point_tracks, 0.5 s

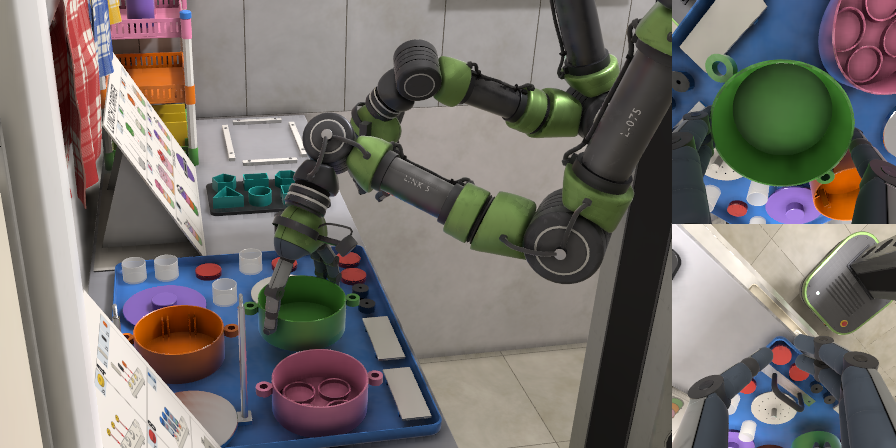R 65 -62 1541, -1 89 45, 87 23 -43, 21, tips 0 -20 145, 12 19 146, -12 19 146. L -51 113 1280, -2 89 45, -56 36 -74, 124, tips 0 71 145, 12 -70 146, -12 -70 146. Base. Camera 761, 2 -89 -45
0: (374.4, 122.3, 1.487)
1: (361.6, 184.8, 1.550)
2: (382.8, 189.8, 1.532)
3: (0.000, -0.020, 0.145)
4: (0.012, 0.019, 0.146)
5: (-0.012, 0.019, 0.146)
10: (299.9, 227.6, 1.226)
11: (268.8, 323.4, 1.227)
12: (327.8, 280.9, 1.334)
13: (0.000, 0.071, 0.145)
14: (0.012, -0.070, 0.146)
15: (-0.012, -0.070, 0.146)
base: (0.000, 0.000, 0.000)

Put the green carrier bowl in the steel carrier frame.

0: (374.6, 122.3, 1.487)
1: (361.6, 184.7, 1.550)
2: (382.9, 189.8, 1.532)
10: (270.7, 151.2, 1.125)
11: (240.9, 253.5, 1.131)
12: (300.5, 217.6, 1.227)
13: (0.000, 0.061, 0.148)
14: (0.012, -0.061, 0.149)
15: (-0.012, -0.062, 0.149)
